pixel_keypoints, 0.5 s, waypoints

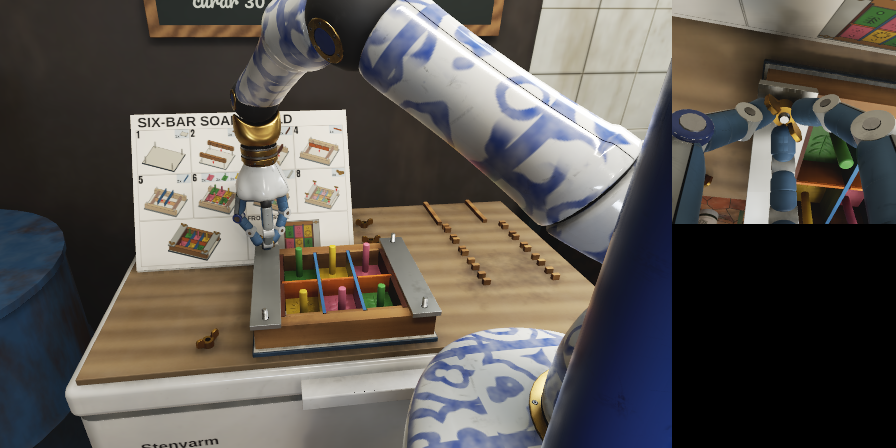R -126 28 797, -1 89 46, 97 11 -20, 12, tips 0 -15 146, 13 7 145, -10 5 145. Base. Camera 1336, 1 -89 -46

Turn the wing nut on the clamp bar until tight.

R425429502424516513435527489t500498500i502501500m499501500 B500500500
